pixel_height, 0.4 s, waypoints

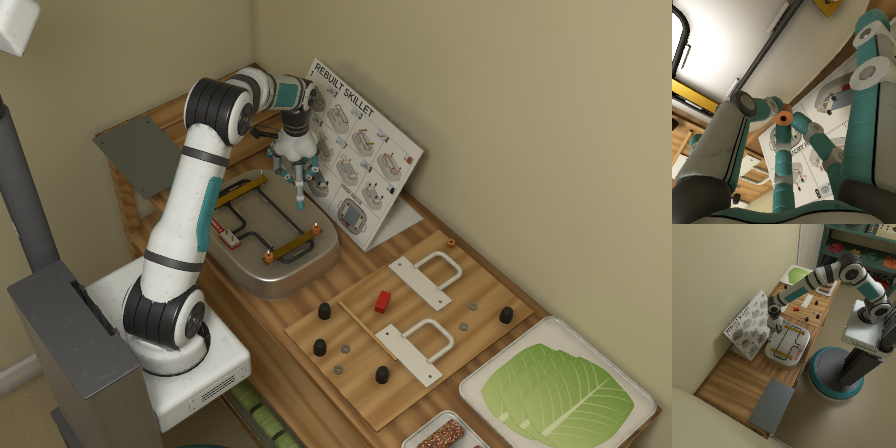R -43 1400 1378, 0 100 -1, 91 0 42, 14, tips 0 -15 147, 94 -31 143, 8 12 147, -10 12 147, -98 -32 141. Base. Camera 1556, 3 75 66, 100 -4 0

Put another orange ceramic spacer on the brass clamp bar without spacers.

R264160145501488501486t500508495i500500500m495495496r505492495l499500499 B500500500
